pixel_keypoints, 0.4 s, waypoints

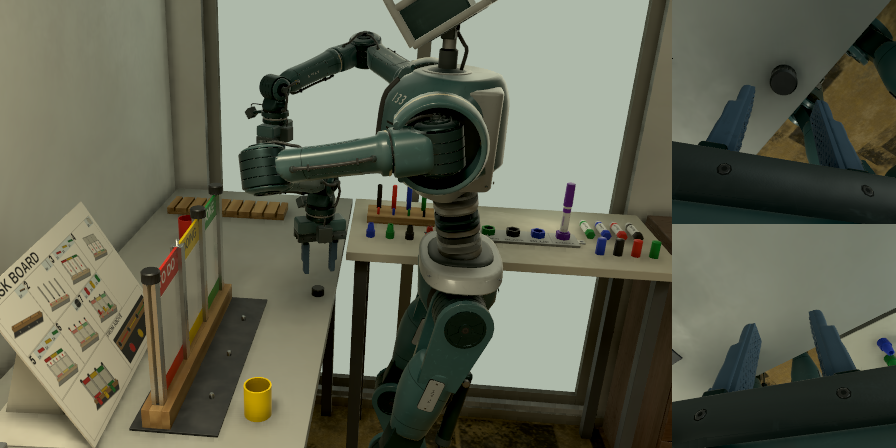R -158 -146 1812, -3 93 37, 42 -32 85, 44. L -40 98 1610, -4 93 37, 95 -8 29, 50. Base. Camera 763, 3 -93 -37

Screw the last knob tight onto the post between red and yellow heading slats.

R439347500433420500445410500 L483510508494578507468583508 B500500500
